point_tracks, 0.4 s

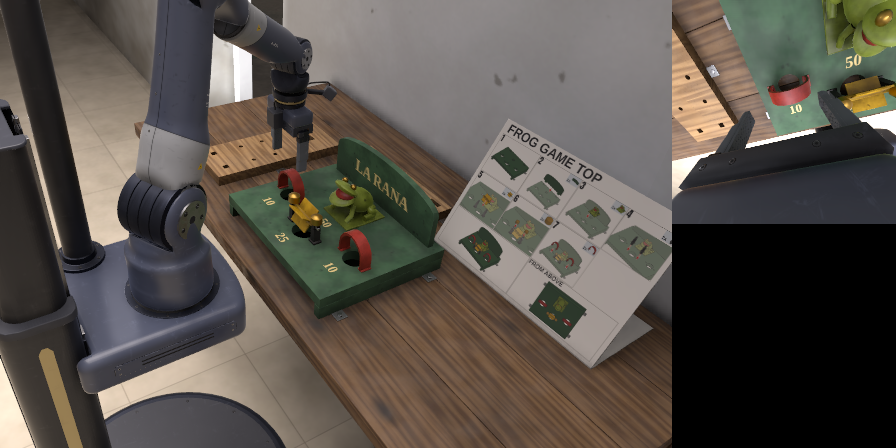R -101 -149 1321, -6 80 60, 55 53 -65, 94. Base. Camera 832, 7 -80 -60
0: (288.8, 102.2, 1.249)
1: (275.1, 141.6, 1.358)
2: (301.6, 165.8, 1.285)
base: (0.000, 0.000, 0.000)

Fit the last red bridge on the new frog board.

0: (274.0, 74.1, 1.251)
1: (261.4, 115.8, 1.360)
2: (287.1, 138.4, 1.286)
